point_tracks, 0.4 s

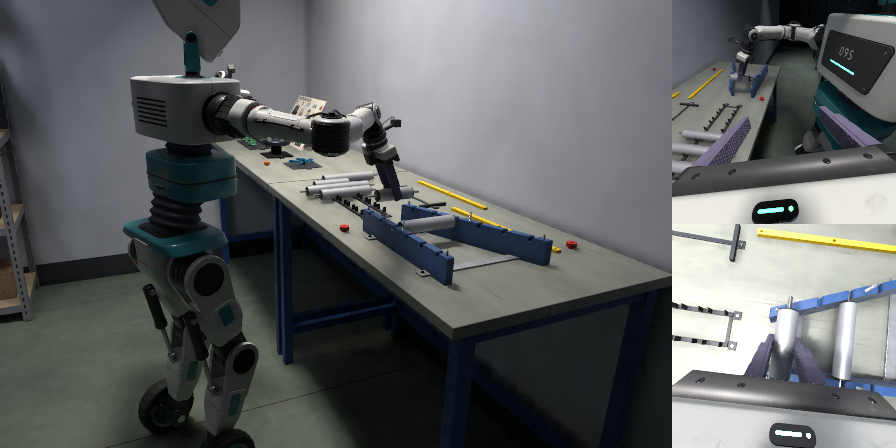R 175 -90 1548, 34 83 45, 41 30 -86, 37. L -315 -375 1789, 44 64 -63, -81 0 -58, 128. Base. Camera 523, 1 -95 -32
0: (381.1, 158.1, 1.494)
1: (388.2, 190.8, 1.573)
2: (397.8, 195.6, 1.523)
10: (233.7, 98.5, 1.864)
11: (224.7, 112.7, 1.746)
12: (263.6, 118.1, 1.832)
base: (0.000, 0.000, 0.000)

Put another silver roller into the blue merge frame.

0: (380.2, 162.7, 1.498)
1: (388.5, 195.6, 1.572)
2: (396.4, 199.5, 1.531)
10: (233.7, 98.5, 1.864)
11: (224.7, 112.7, 1.746)
12: (263.6, 118.0, 1.832)
